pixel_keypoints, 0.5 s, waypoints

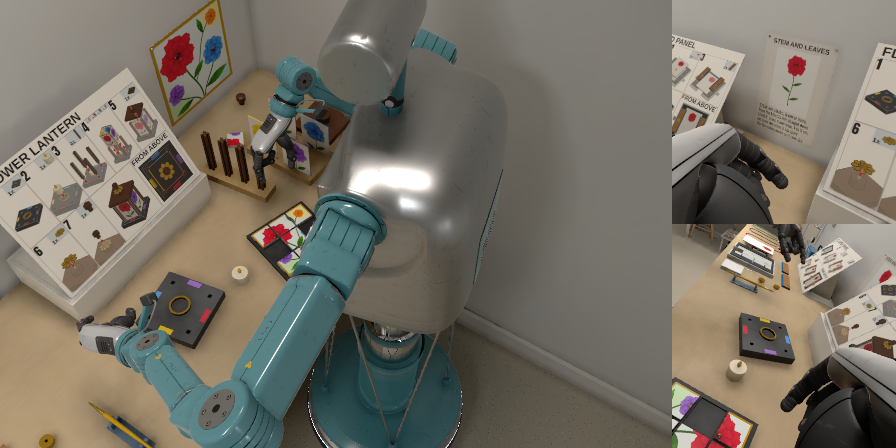R -134 -120 1464, 15 71 69, -83 47 -30, 40, tips 15 9 125, 15 84 125, 7 44 74. L -428 175 1223, -17 -24 96, 98 -18 12, 39, tips 15 -10 125, 15 -83 126, 6 -44 74. Base. Camera 1279, -2 -60 -80

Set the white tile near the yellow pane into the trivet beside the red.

R399259573420325558399334564t500500500i500500500m500500500 L262676500292631501257641500t500500500i500500500m500500500 B500500500
